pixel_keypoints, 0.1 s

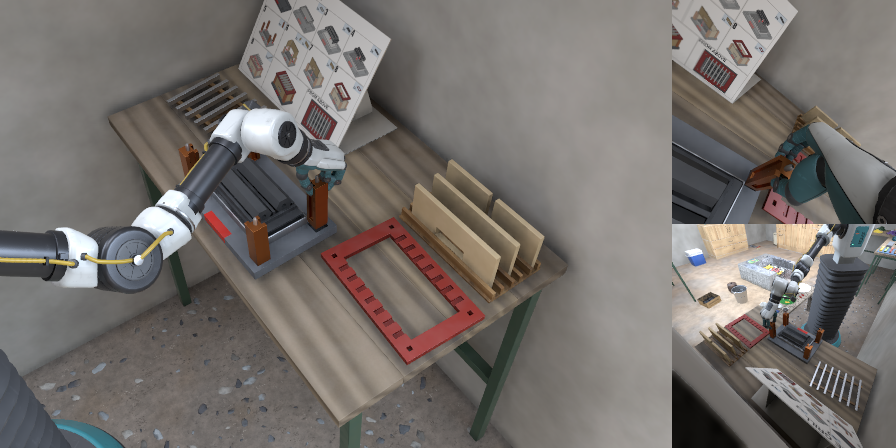R -32 -75 1296, -1 66 75, 81 -43 39, 19, tips 15 28 124, 24 61 125, 6 62 125, -10 43 56, -22 42 51. Base. Camera 1071, 0 -65 -76

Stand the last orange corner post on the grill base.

R481370499477444502488436497t502516495i499492497m499493497r500499500l500500500 B500500500
